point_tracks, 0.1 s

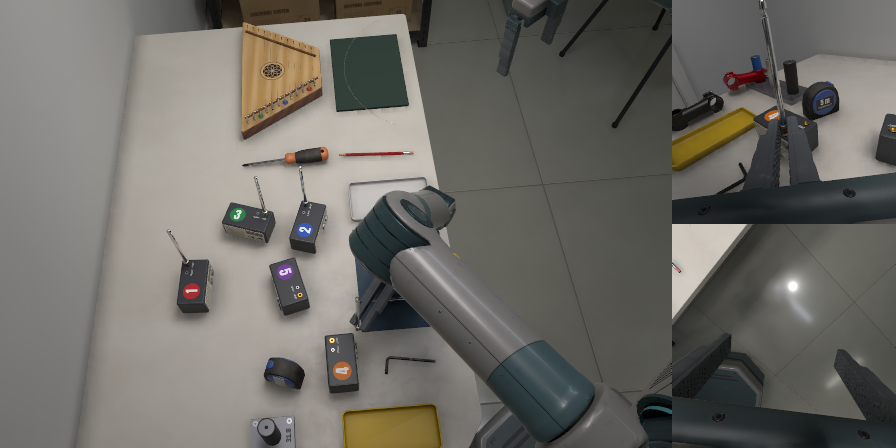R 400 -361 1253, 4 51 86, 77 -57 30, 128. L 45 183 1103, -55 82 -15, -81 -48 33, 10. Camera 1126, -4 -51 -86
0: (539.1, 5.1, 1.150)
1: (500.7, 69.1, 1.232)
2: (547.9, 35.2, 1.275)
10: (393.8, 267.6, 1.121)
11: (352.8, 317.3, 1.107)
12: (366.0, 325.8, 1.098)

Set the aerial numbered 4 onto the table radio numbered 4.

10: (389.2, 269.0, 1.122)
11: (350.4, 320.0, 1.107)
12: (359.2, 325.7, 1.100)
